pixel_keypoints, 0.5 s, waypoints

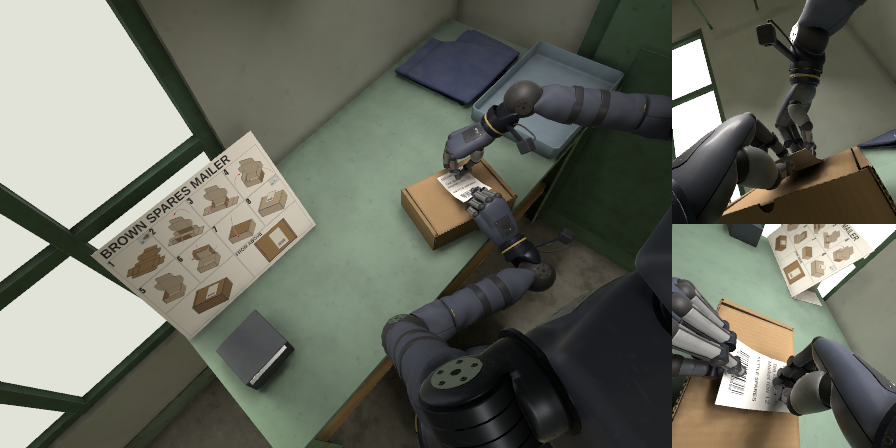R 303 -124 975, 13 52 84, -99 14 7, 0, tips 14 42 123, 22 51 125, 4 50 125, -13 51 122, -28 53 110. L 325 -71 933, -31 -49 81, 43 69 58, 0, tips 15 -42 124, 17 -52 125, 6 -45 63, -10 -43 56, -22 -42 51. Camera 1712, -14 -50 -86

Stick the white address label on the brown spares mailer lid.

R627385528624433526616435526t501509498i499493498m501498499r500501500l500500500 L671490500t503488495i502513495m500501500r500500500l501500500
